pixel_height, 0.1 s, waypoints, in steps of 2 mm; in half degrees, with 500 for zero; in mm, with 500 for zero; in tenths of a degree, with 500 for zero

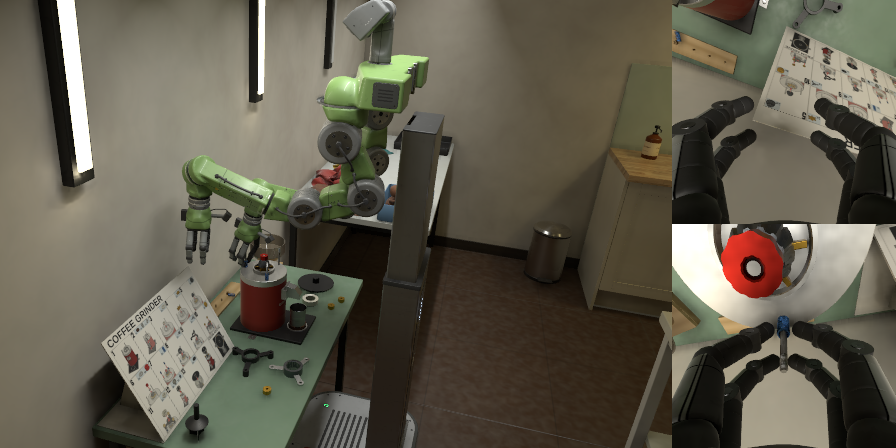R -256 865 1659, -23 97 11, -42 0 -91, 16, tips 18 -16 147, 18 16 146, -18 11 146, -18 -12 146. L -353 758 1473, -5 100 0, 9 0 -100, 57, tips 19 36 147, 18 -37 147, -18 -37 147, -18 37 147. Base. Camera 1811, 3 40 92, 100 -7 0

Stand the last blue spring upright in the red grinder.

R240258473500502500499t500500500i500500500m500504500r500497500 L197252526500500500501t500500500i500500500m500500500r500500500 B499500500
